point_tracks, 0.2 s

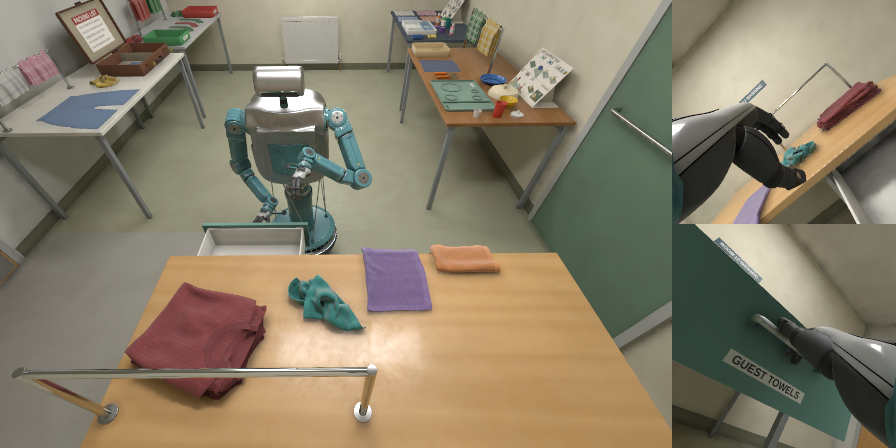R -377 49 1543, -5 96 -26, -19 -26 -95, 0, tips 65 96 80, 23 81 105, 4 84 111. L -165 -113 1302, -5 100 2, 6 -1 100, 54, tips 15 -12 125, 21 -81 125, 4 -82 125. Base. Camera 1793, -1 -70 -72
0: (263.0, 210.1, 1.574)
1: (261.1, 233.2, 1.553)
2: (259.5, 232.3, 1.534)
3: (0.065, 0.096, 0.080)
4: (0.023, 0.081, 0.105)
5: (0.004, 0.084, 0.111)
10: (297.5, 168.3, 1.300)
11: (297.8, 197.1, 1.339)
12: (294.6, 195.9, 1.265)
13: (0.015, -0.012, 0.125)
14: (0.021, -0.081, 0.125)
15: (0.004, -0.082, 0.125)
base: (0.000, 0.000, 0.000)

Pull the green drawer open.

0: (263.4, 208.9, 1.584)
1: (261.5, 231.8, 1.561)
2: (259.8, 230.8, 1.542)
3: (0.064, 0.096, 0.079)
4: (0.022, 0.076, 0.103)
10: (297.5, 168.2, 1.300)
11: (297.8, 197.0, 1.340)
12: (294.6, 195.7, 1.265)
